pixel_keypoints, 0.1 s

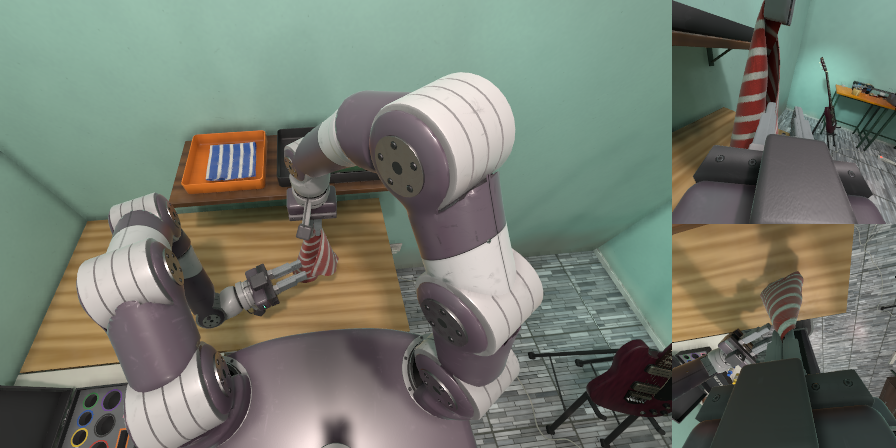R -50 10 668, -2 53 85, 100 -7 7, 5. L -92 117 736, 90 -38 22, 44 74 -50, 24. Base. Head -6 56. Camera 1730, 0 -56 -83

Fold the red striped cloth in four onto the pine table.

R475457500473506500481504499 L417599500 B500500500 E501500
